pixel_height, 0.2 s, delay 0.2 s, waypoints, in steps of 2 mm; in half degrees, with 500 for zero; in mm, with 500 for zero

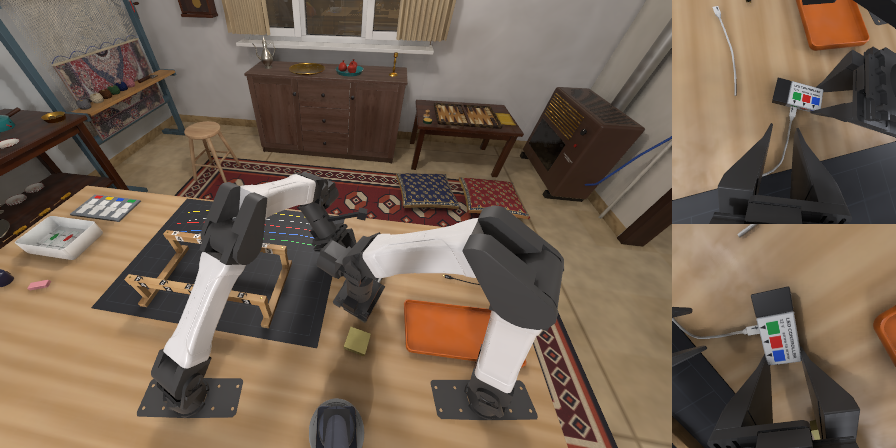R 82 633 387, 5 98 20, 85 6 -53, 40. L 53 593 468, 50 81 -32, -50 -3 -86, 29. Camera 1508, 0 71 71, 100 0 0

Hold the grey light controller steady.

R366288437500501500490 L356264450
